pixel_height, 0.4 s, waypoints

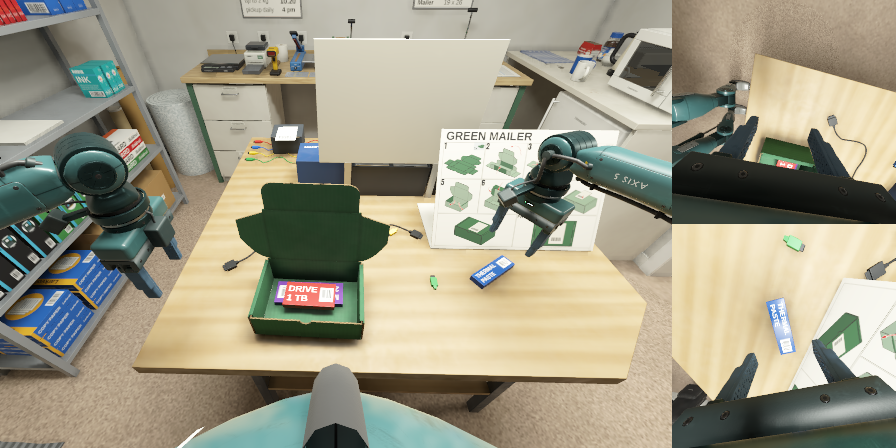R 385 442 430, 0 100 0, -53 0 85, 76. L -293 387 298, 0 100 0, 0 0 100, 69. Base. Head 0 43. Camera 561, 0 68 73, 100 0 0

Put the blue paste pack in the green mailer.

R493268017500499500500 L163270173 B500500500
